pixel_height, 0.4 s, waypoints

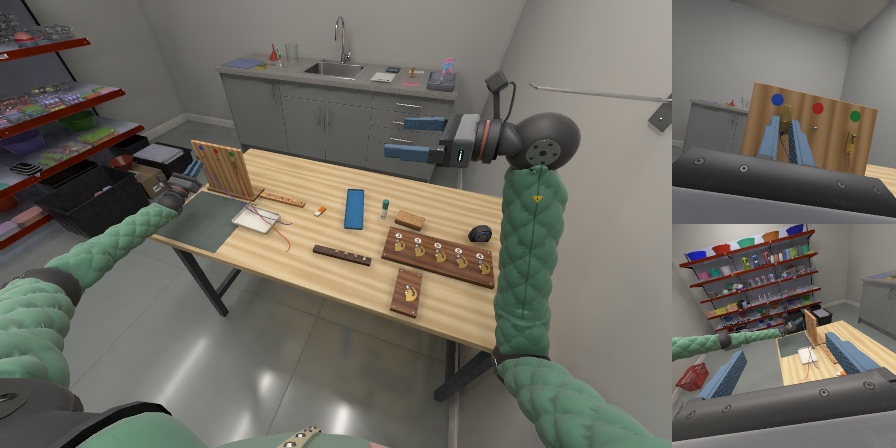R 122 215 445, -88 16 45, 45 -1 89, 110. L -571 566 916, 33 -38 86, 93 1 -36, 15. Camera 753, 0 71 71, 100 0 0

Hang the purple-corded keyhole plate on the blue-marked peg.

R401135538500500500500 L198162177500499499485
